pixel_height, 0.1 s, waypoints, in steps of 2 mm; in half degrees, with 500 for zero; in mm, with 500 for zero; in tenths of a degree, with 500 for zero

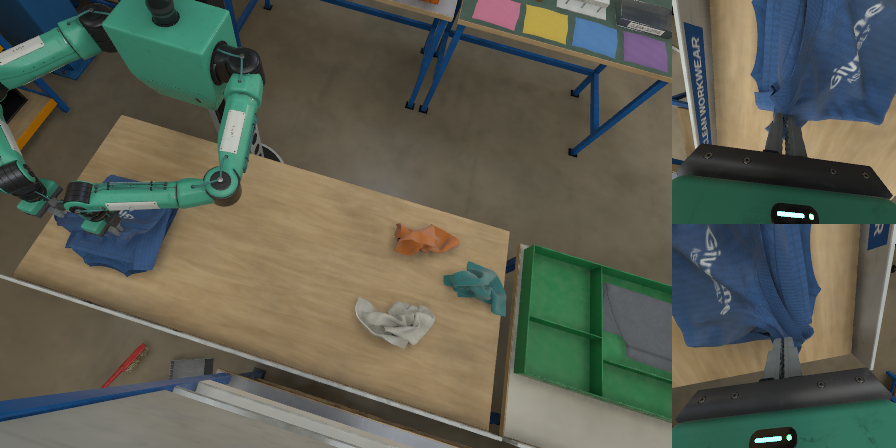R -825 1099 455, -2 100 -8, -28 -8 -96, 3. L -632 1098 398, -2 100 -8, 27 8 96, 5. Base. Camera 2123, 7 93 37, 100 -8 0

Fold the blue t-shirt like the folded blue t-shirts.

R059197531505500499503 L117215532506501498495 B500499500
